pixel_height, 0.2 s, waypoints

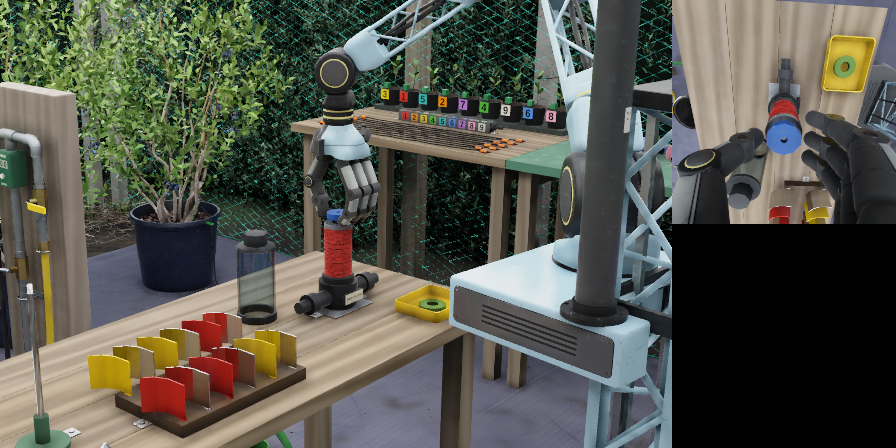R 7 538 1926, 1 100 0, 76 -1 -65, 54, tips 0 -40 176, 30 36 178, 0 37 178, -30 37 178. Camera 745, 0 28 96, 100 0 0

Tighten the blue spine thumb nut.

R336210204500464501481t500511500i500489500m500489500r500489500
